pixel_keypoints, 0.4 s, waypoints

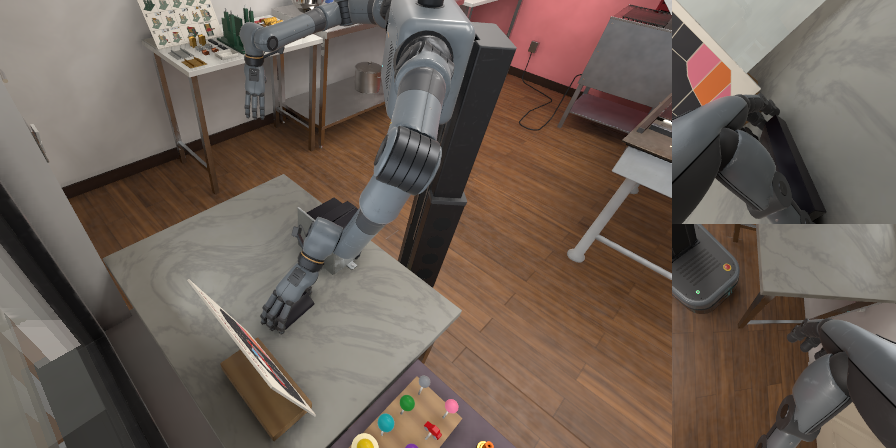R -275 -451 1389, -14 27 95, -2 96 -28, 96, tips 17 -24 117, 31 120 115, 6 122 116, -19 121 112. L -117 214 985, -2 75 66, 66 -48 57, 96, tips 17 19 118, 31 -122 113, 6 -117 119, -18 -109 119. Base. Camera 854, 6 -72 -69

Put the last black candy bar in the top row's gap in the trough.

R422282500t500497498i500501500m500500500r500499501 L451569491470596491437637491t500477506i500511505m500509502r499494498 B500500500
